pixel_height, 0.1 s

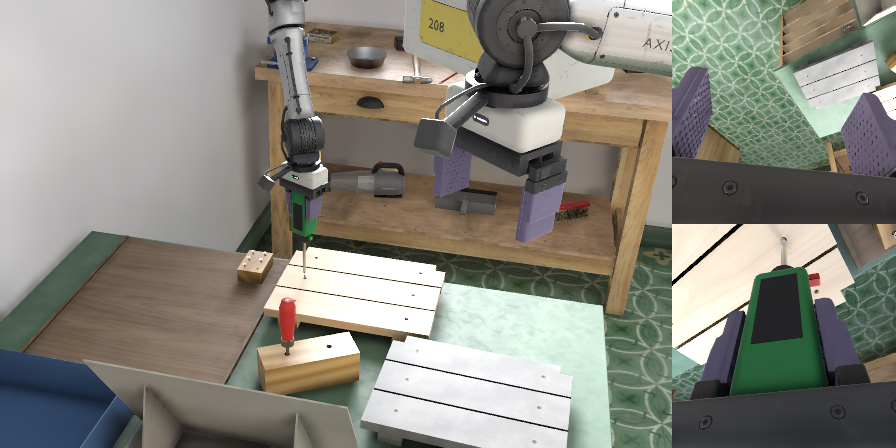R -54 864 1573, 0 100 0, -78 0 62, 42. L 149 354 667, 0 100 0, -60 0 80, 94. Base. Camera 1088, 1 50 87, 100 -2 0

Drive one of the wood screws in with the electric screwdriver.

R303209221500500500490 L491200733 B500500500
